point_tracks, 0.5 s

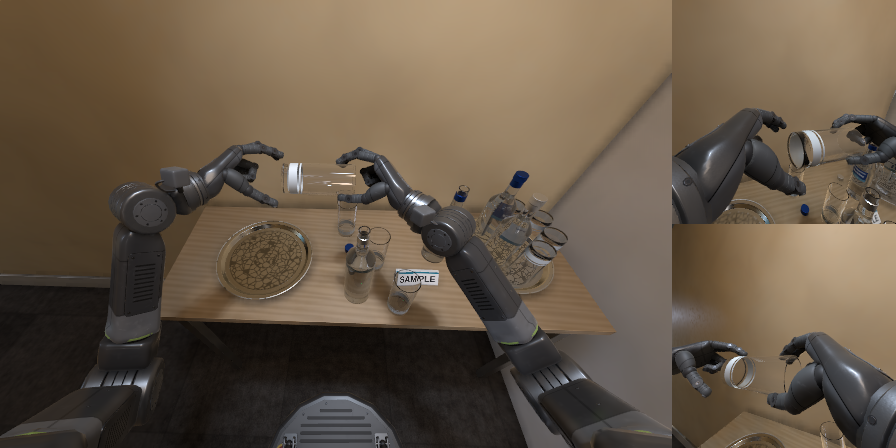R 16 -92 516, -88 1 47, 2 -100 5, 56, tips 15 10 125, 23 81 125, 6 82 125, -10 43 56, -22 42 51. L -126 -94 510, 78 18 60, -1 96 -28, 90, tips 15 7 124, 24 -97 126, 6 -100 125, -10 -40 66, -21 -39 60. Base. Head 0 47. Camera 699, 0 -67 -74
0: (401.7, 172.2, 0.460)
1: (342.5, 196.6, 0.515)
2: (343.1, 159.9, 0.518)
3: (0.015, 0.010, 0.125)
4: (0.023, 0.081, 0.125)
5: (0.006, 0.082, 0.125)
6: (-0.010, 0.043, 0.056)
7: (-0.022, 0.042, 0.051)
10: (208.8, 156.8, 0.439)
11: (270.8, 202.1, 0.495)
12: (274.8, 152.6, 0.526)
13: (0.015, 0.007, 0.124)
14: (0.024, -0.097, 0.126)
15: (0.006, -0.100, 0.125)
16: (-0.010, -0.040, 0.066)
17: (-0.021, -0.039, 0.060)
base: (0.000, 0.000, 0.000)
head: (-0.001, 0.821)

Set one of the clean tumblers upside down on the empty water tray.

0: (402.5, 172.2, 0.460)
1: (343.1, 192.9, 0.514)
2: (343.6, 163.1, 0.517)
3: (0.021, 0.059, 0.108)
4: (0.021, 0.055, 0.119)
5: (0.006, 0.057, 0.118)
6: (-0.010, 0.044, 0.055)
7: (-0.021, 0.042, 0.051)
10: (232.2, 156.2, 0.433)
11: (291.6, 198.3, 0.494)
12: (294.0, 156.1, 0.519)
13: (0.015, -0.001, 0.124)
14: (0.024, -0.092, 0.125)
15: (0.006, -0.093, 0.125)
16: (-0.010, -0.040, 0.067)
17: (-0.021, -0.039, 0.059)
head: (0.000, 0.820)
